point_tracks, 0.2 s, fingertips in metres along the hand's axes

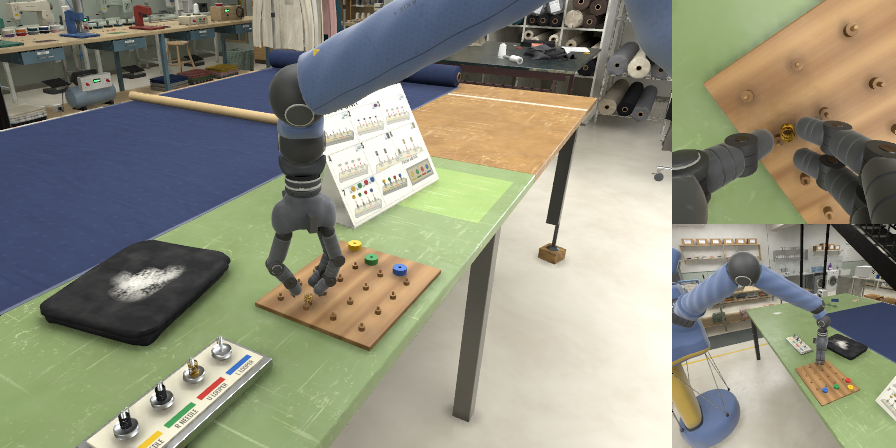R -54 106 979, 0 90 43, 93 -16 34, 17, tips 0 -20 177, 15 19 178, -15 19 178. Base. Camera 1422, 0 -90 -43
0: (303.2, 221.4, 0.928)
1: (295.1, 283.9, 0.973)
2: (314.7, 279.8, 0.986)
3 thumb: (0.000, -0.020, 0.177)
4 index: (0.015, 0.019, 0.178)
5 middle: (-0.015, 0.019, 0.178)
base: (0.000, 0.000, 0.000)

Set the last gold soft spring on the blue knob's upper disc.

0: (302.9, 227.1, 0.933)
1: (295.0, 289.5, 0.977)
2: (314.3, 284.6, 0.992)
3 thumb: (0.000, -0.021, 0.177)
